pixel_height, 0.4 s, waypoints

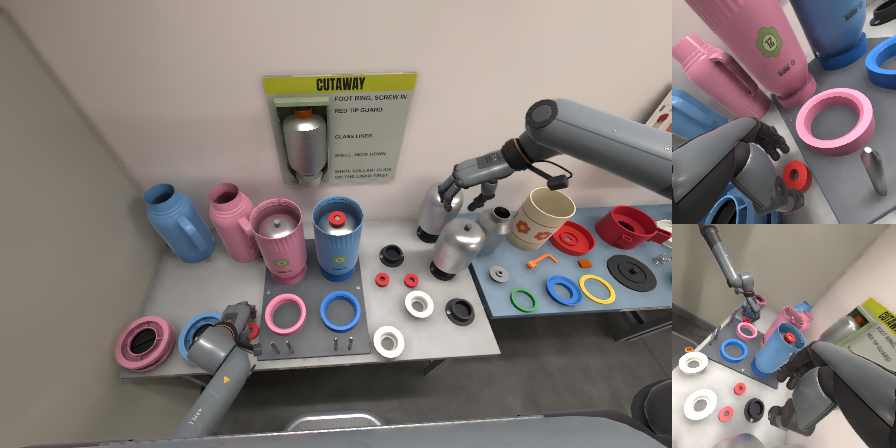R 285 491 434, 0 100 0, -99 0 15, 34, tips 17 22 123, 26 72 125, 6 72 125, -13 40 67. L -248 820 262, 0 100 0, 5 0 -100, 53, tips 17 -12 124, 27 -81 125, 6 -82 125, -13 -41 67. Base. Camera 869, 0 79 61, 100 0 0

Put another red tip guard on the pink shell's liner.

R459204378500500500501t500500500i500500500m500501500r500500499 L249330020500500500503t500502500i500498500m500498500r500500498 B500500500
